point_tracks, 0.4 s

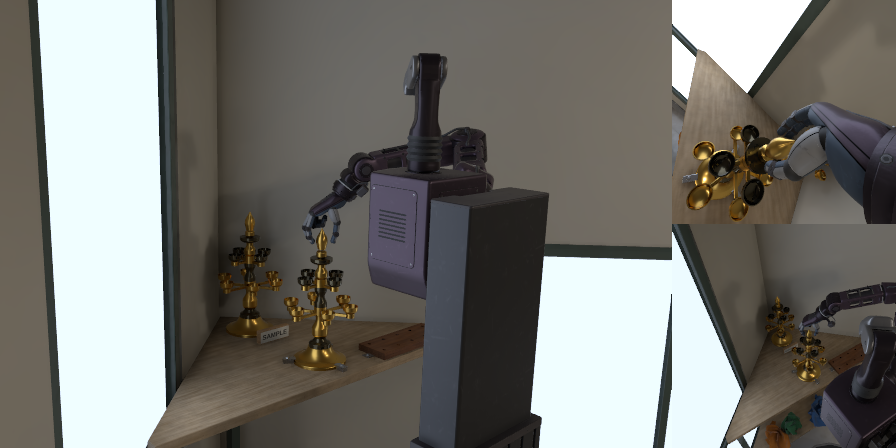R -33 37 1754, -2 98 20, -100 0 -7, 37, tips 13 14 104, 20 64 105, 6 64 105, -8 34 55, -18 33 50. Base. Camera 704, 2 -98 -20
0: (322.1, 189.6, 1.730)
1: (333.2, 238.0, 1.756)
2: (309.8, 238.0, 1.752)
3: (0.013, 0.014, 0.104)
4: (0.020, 0.064, 0.105)
5: (0.006, 0.064, 0.105)
6: (-0.008, 0.034, 0.055)
7: (-0.018, 0.033, 0.050)
base: (0.000, 0.000, 0.000)

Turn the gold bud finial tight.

0: (322.2, 189.8, 1.730)
1: (327.2, 236.6, 1.772)
2: (315.6, 239.6, 1.738)
3: (0.013, 0.022, 0.104)
4: (0.020, 0.060, 0.105)
5: (0.006, 0.056, 0.105)
6: (-0.008, 0.034, 0.056)
